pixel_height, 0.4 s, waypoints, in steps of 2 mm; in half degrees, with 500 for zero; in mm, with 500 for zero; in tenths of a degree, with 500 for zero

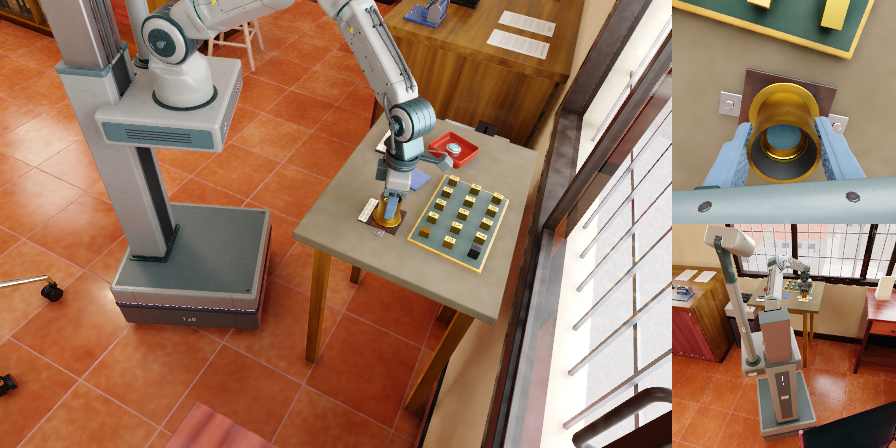R 183 671 689, 0 100 0, -14 0 -99, 49. Base. Camera 1516, 7 73 68, 100 -9 0

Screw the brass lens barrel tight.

R390203424500557500513 B500500500
